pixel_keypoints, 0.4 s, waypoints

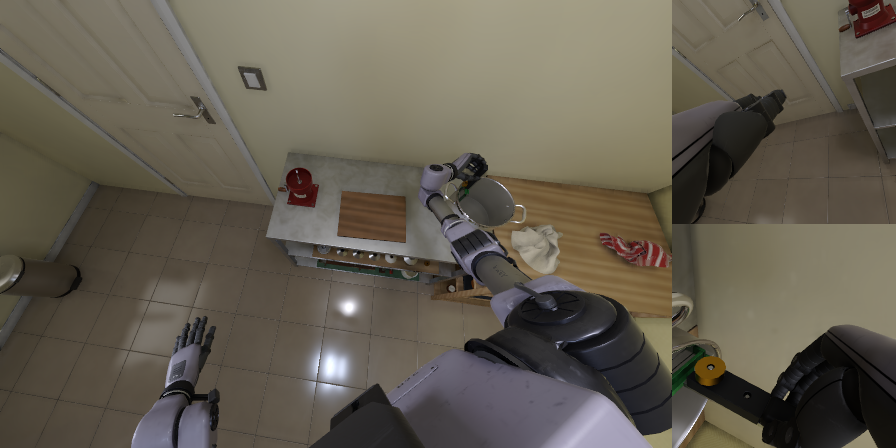R 535 -191 854, 94 30 17, 22 -89 39, 19, tips 15 29 124, 22 64 125, 5 63 125, -12 62 121, -31 61 109. L -363 376 649, 0 36 93, 40 86 -33, 28, tips 55 -104 74, 30 -143 97, 5 -150 106, -20 -144 97, -44 -120 89. Base. Head -32 69. Camera 1005, 0 -36 -93

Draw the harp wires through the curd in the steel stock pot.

R619415489645435493645428486t506549472i497469485m500484493r501493498l499498499 L349705500376707498373677502t500500500i500499499m500497496r500500500l499497496 B500500500
